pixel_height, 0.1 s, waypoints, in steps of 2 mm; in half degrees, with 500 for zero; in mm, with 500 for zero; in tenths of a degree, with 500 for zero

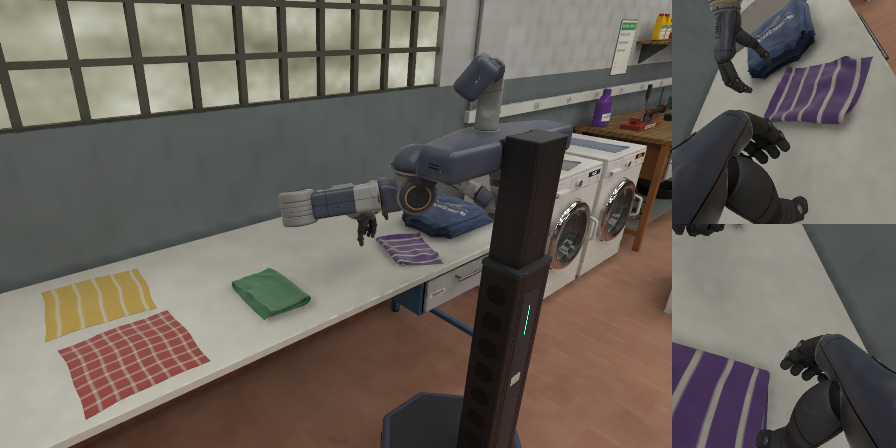R 247 697 1688, -2 100 0, -100 -2 3, 72, tips 15 4 124, 21 90 125, 4 91 125, -12 92 121, -28 93 108. L 109 683 1455, 5 100 6, -54 8 -84, 53, tips 15 -13 124, 21 -81 126, 4 -81 125, -12 -81 121, -28 -83 110. Base. Camera 1611, 0 40 92, 100 0 0

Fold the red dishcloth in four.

R396214461500511501488t500506500i500496500m500496500r500496500l500497501 L356236467498487501498t500499500i500500500m500501500r500501500 B499500500
